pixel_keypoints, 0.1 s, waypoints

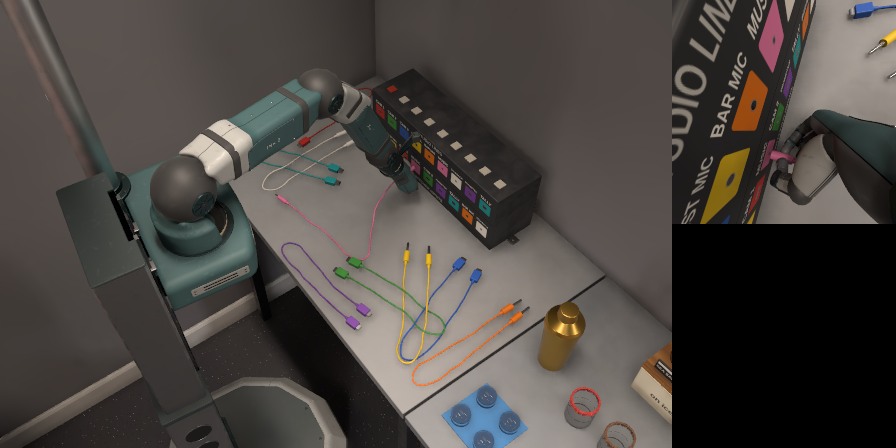R 198 -144 1954, 16 -32 93, 39 89 24, 1, tips 17 35 106, 19 56 108, 6 45 63. Base. Camera 1497, -6 -62 -78

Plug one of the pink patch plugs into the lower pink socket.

R572432501573412502575418501t503513494i503485491m500500499 B500500500
